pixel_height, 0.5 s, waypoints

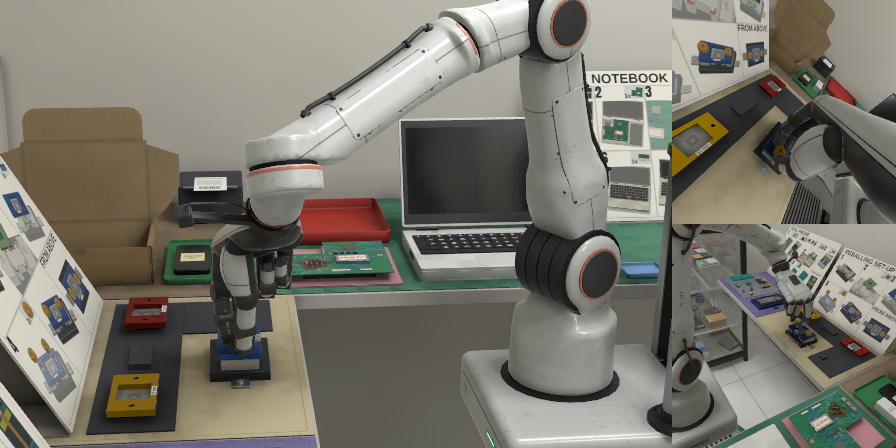R -122 587 1351, -2 100 -1, -30 0 95, 16, tips 22 47 177, 34 84 178, 9 84 177, -14 61 79, -31 59 72. Base. Camera 648, 0 31 95, 100 -1 0

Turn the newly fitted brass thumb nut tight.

R238333060500624498486t503513496i498493498m500498499r500500500l501499501 B500500500
